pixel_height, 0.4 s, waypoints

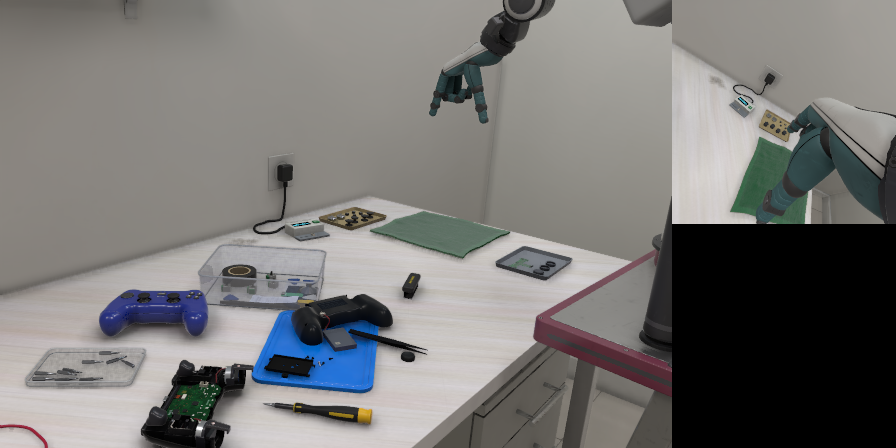R 239 126 1135, 0 100 0, -68 0 73, 72, tips 15 -12 123, 16 105 124, 6 44 78, -10 40 70. Camera 427, 1 30 95, 100 -4 0

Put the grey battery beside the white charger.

R450121287500491500476t500517500i499481496m500500496r500501496
